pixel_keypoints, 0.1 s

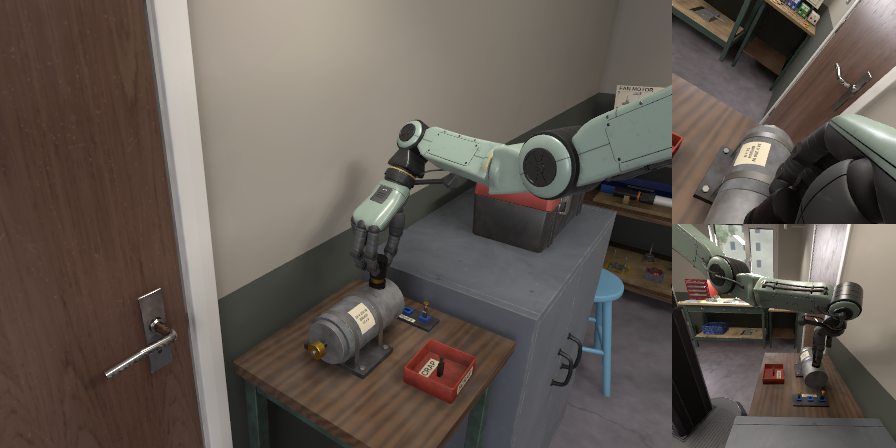R 90 79 1053, -1 91 41, -74 27 -62, 26, tips 20 34 148, 30 79 150, 7 79 149, -14 51 68. Camera 673, 1 -91 -41

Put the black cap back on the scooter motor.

R545479502547555498537563507t504531489i498483495m500487495r500499501
